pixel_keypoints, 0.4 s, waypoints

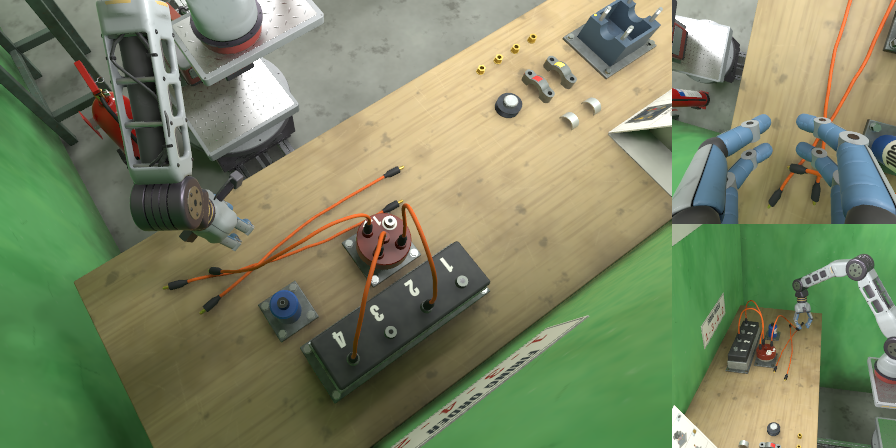R -204 -2 879, 11 10 99, 76 63 -15, 27, tips 19 -22 147, 18 22 147, -18 22 147, -18 -22 146. Base. Camera 926, -2 -34 -94

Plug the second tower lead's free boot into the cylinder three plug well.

R326504517376509498379543484i500500500m500500500r500500500 B500500500
